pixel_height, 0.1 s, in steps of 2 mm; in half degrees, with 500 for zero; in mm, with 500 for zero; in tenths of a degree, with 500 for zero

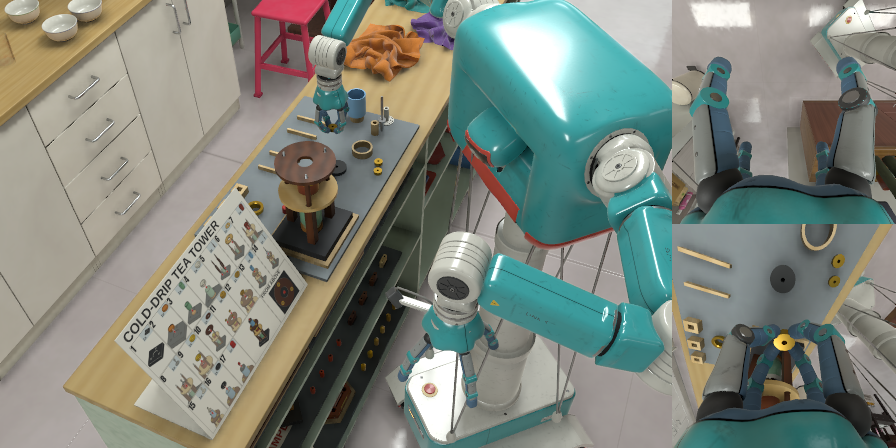R -62 1122 1378, 0 100 0, 61 0 -79, 18, tips 0 -15 123, 16 0 122, 0 16 123, -16 0 123. L 124 905 561, 0 100 0, -34 0 94, 126, tips 0 73 123, 73 0 123, 0 -73 123, -73 0 123. Base. Camera 2118, -4 73 68, 100 5 0

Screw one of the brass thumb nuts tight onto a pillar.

R330126509500454500485t500510495i489500494m500485492r514500493 L448358607500500500500 B500500500
